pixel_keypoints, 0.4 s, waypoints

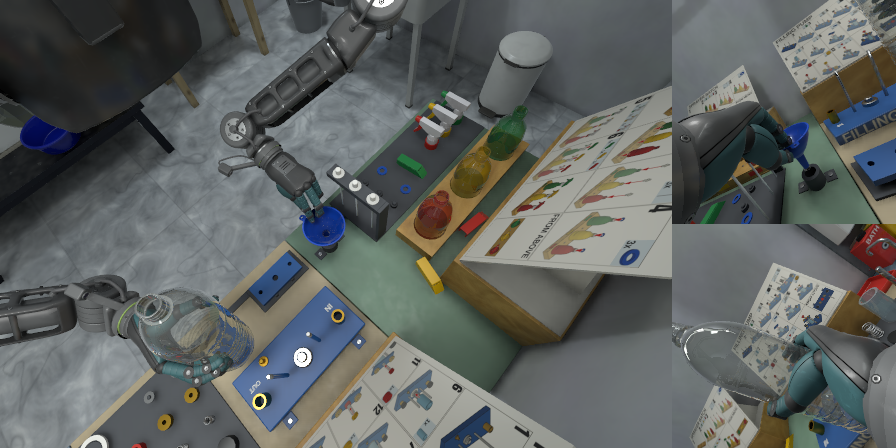R -182 159 468, 95 -32 -6, 28 89 -36, 74, tips 12 3 124, 21 92 125, 4 92 125, -12 95 121. L -51 -22 681, 43 69 58, -62 -24 75, 0, tips 16 -40 124, 25 -50 126, 7 -55 125, -11 -44 56. Base. Camera 710, -9 -41 -91

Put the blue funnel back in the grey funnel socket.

R304694498373619493381700502t502524499i500486500m501493500r500497500 L449431546475491541479494542t505481492i495512495m498507496r500500500 B500501500
